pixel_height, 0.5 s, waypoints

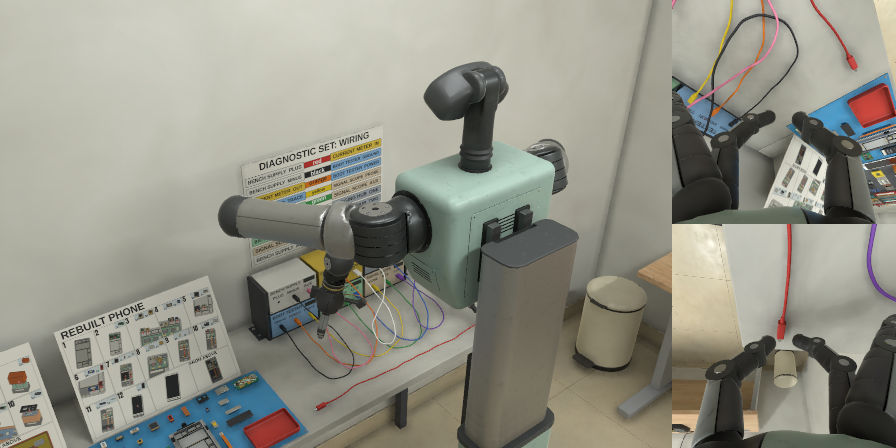R 413 1250 1596, 14 98 16, -72 -1 70, 18, tips 0 -18 145, 23 101 130, 0 17 146, -23 103 129. L -66 1136 1388, -21 98 5, -18 1 -98, 18, tips 0 18 145, 23 -103 129, 0 -17 146, -23 -102 129. Base. Camera 1299, -1 50 86, 100 3 0

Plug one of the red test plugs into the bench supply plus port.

R479310050500500500501t500500500i500501499m500500500r500500500 L322350141500458500501t500500500i500500500m500500500r500500500
